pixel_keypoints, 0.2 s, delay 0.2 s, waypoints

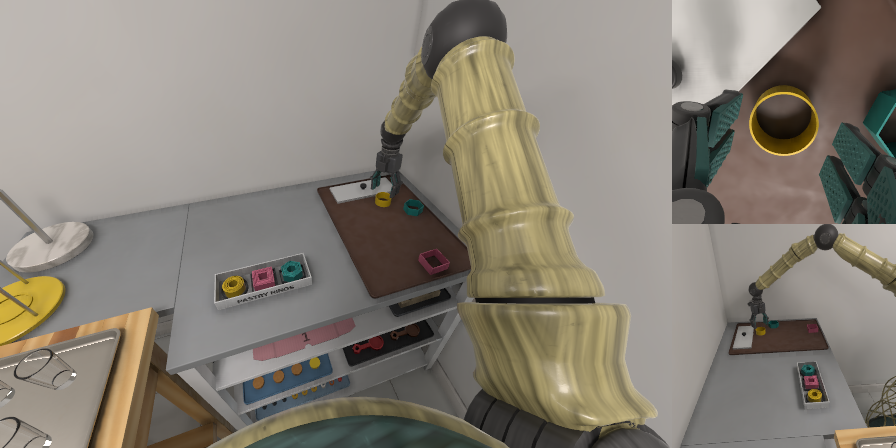R 193 -140 1026, 0 77 64, 75 43 -51, 76. Base. Head -24 41. Camera 1479, 0 -75 -66

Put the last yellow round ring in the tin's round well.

R552406504538441504558454504 B500500500 E503500
